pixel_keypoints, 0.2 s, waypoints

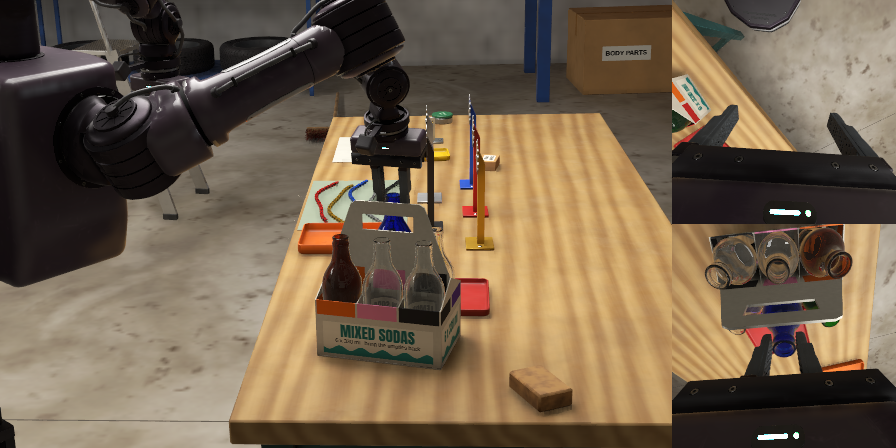R 91 -38 1785, 10 85 52, -95 -8 31, 28. L -286 -131 1889, 3 95 32, -73 -20 66, 110. Camera 773, -3 -95 -32

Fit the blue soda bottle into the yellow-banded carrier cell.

R551390506562490508550487503 L325280500
